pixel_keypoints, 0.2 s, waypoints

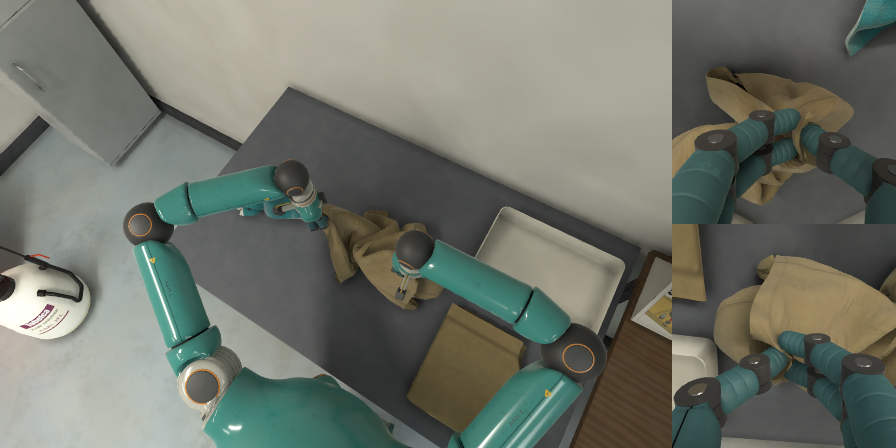R 178 112 1003, 14 28 95, -92 -30 23, 0, tips 0 -6 145, 12 4 147, -12 6 146. L -39 -9 1082, 21 36 91, -17 -90 40, 0, tips 0 19 143, 12 3 145, -12 3 143. Base. Camera 1170, -10 -39 -92

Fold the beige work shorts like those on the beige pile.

R579552467582567472573563472t500528482i500476485m500478487 L464455473478479476480490476t500475488i500520487m500515491
